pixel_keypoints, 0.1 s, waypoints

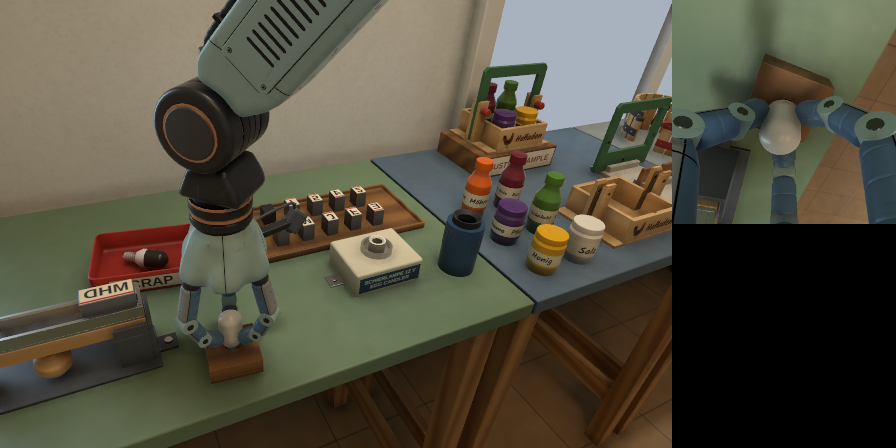R -120 120 542, -7 83 55, 20 55 -81, 21, tips 0 -20 145, 15 9 145, -15 9 144. Base. Camera 453, 6 -83 -55

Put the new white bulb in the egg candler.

R387520494394637483394662505t500513494i483490490m517490490 B500500500
